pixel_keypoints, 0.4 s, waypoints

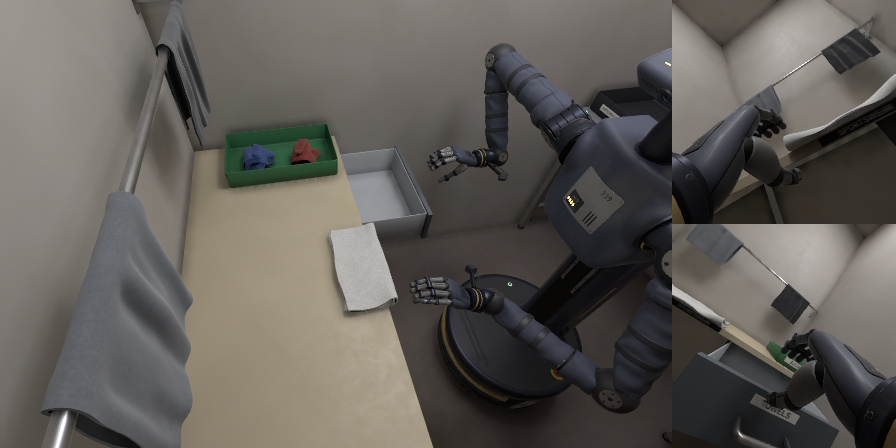R 350 -174 1205, -80 50 33, -56 -44 -70, 67, tips 15 6 124, 21 88 125, 4 88 125, -13 88 122, -28 91 108. L 215 186 934, -96 22 18, 28 58 77, 69, tips 15 -5 124, 21 -89 125, 4 -89 125, -13 -89 122, -28 -92 108. Base. Camera 1636, 0 -65 -76

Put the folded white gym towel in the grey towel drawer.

R630401451602443455591420446t500499500i500501500m500501500r500502500l500500500 L621581493580610497573590498t500500500i500500499m500501500r500500500l500500501 B500500500
